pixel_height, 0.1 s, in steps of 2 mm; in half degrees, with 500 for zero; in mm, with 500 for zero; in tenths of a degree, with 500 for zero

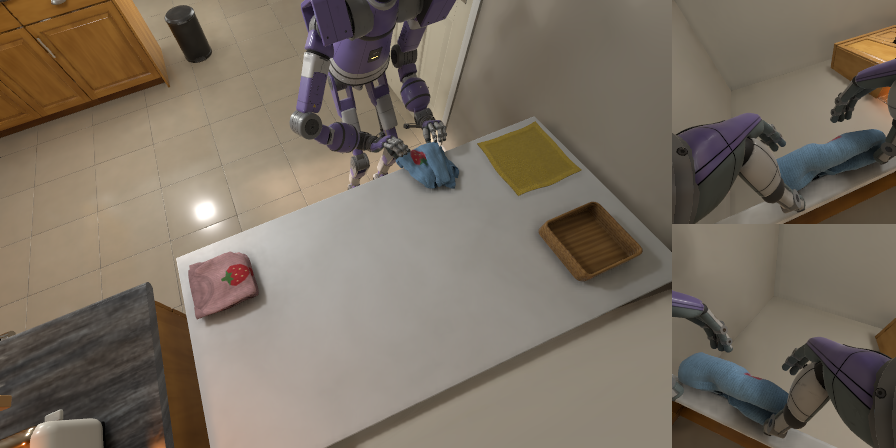R 165 999 807, 67 19 -72, 8 -98 -19, 76, tips 15 3 125, 21 93 126, 4 94 125, -12 94 122. L 284 1007 858, 4 19 -98, -8 98 19, 76, tips 15 -2 125, 21 -93 126, 4 -94 125, -13 -94 122. Base. Camera 1833, -8 88 47, 100 9 0

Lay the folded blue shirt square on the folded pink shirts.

R404157418500500500497t500502500i500497500m500495500r500496500 L433146412500500500501t500500499i500503500m500505500r500504500 B500500500
